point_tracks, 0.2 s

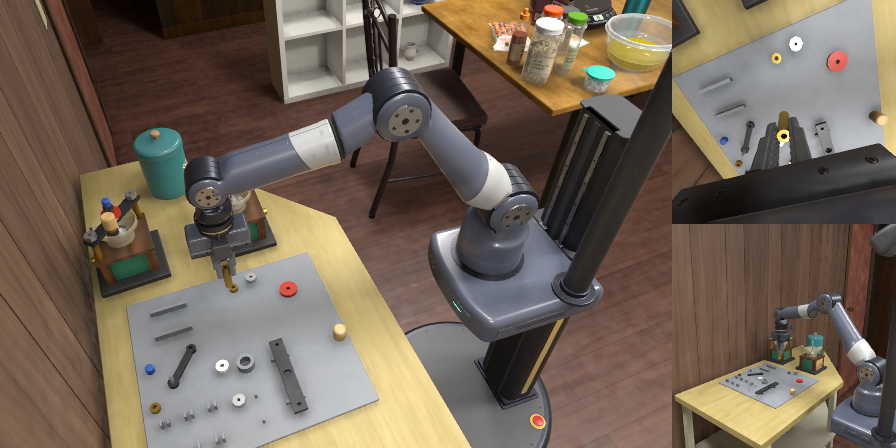R -216 90 1045, 0 71 71, 95 -22 22, 14. Base. Camera 977, -1 -70 -71
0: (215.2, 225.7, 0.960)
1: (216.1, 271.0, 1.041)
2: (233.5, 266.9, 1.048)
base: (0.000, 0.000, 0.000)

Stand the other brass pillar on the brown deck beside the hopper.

0: (209.1, 196.6, 0.983)
1: (214.0, 241.6, 1.067)
2: (224.2, 240.2, 1.070)
